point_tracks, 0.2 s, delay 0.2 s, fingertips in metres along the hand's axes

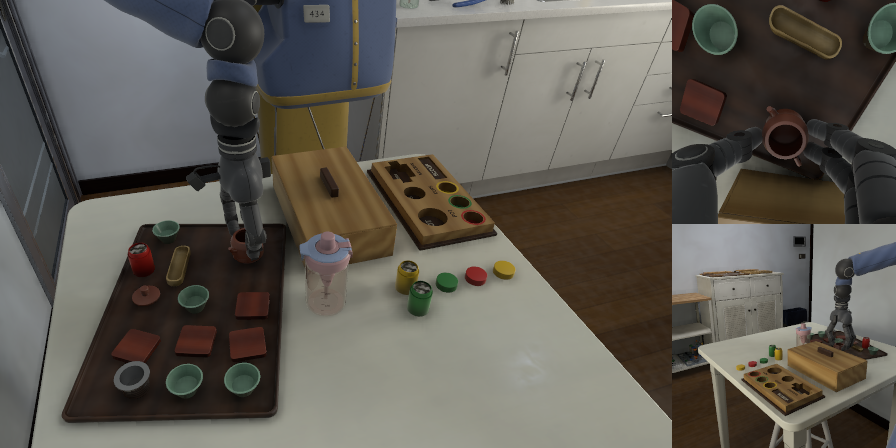R -161 23 890, -3 78 62, -41 -58 71, 49, tips 0 -36 176, 15 36 178, -15 35 178. Camera 636, 3 -78 -62
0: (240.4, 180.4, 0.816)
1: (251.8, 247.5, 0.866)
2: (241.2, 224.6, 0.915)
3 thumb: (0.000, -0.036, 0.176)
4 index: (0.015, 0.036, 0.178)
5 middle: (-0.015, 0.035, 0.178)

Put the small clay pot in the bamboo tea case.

0: (254.7, 140.9, 0.779)
1: (262.6, 211.2, 0.834)
2: (257.2, 193.3, 0.875)
3 thumb: (0.000, -0.027, 0.174)
4 index: (0.015, 0.027, 0.177)
5 middle: (-0.015, 0.028, 0.177)
